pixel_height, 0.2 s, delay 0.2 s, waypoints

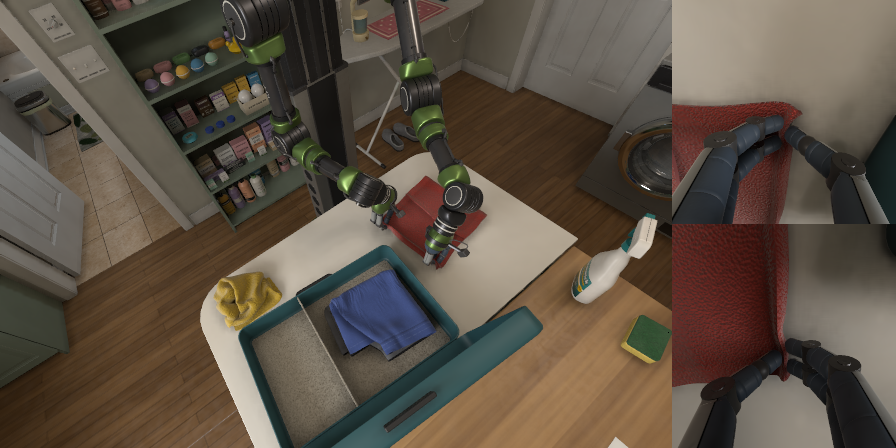R 46 875 626, 0 100 -1, -73 0 -68, 2, tips 0 -10 147, 12 9 149, -12 8 148. L 183 875 474, 0 100 0, -74 0 -67, 1, tips 0 9 147, 12 -9 147, -12 -9 147. Base. Camera 895, -11 81 58, 99 13 0

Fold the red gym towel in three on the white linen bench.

R383221017501500499498t500526484i500477487m500477488 L434258017501500499499t500499499i500507499m500502500 B500499500
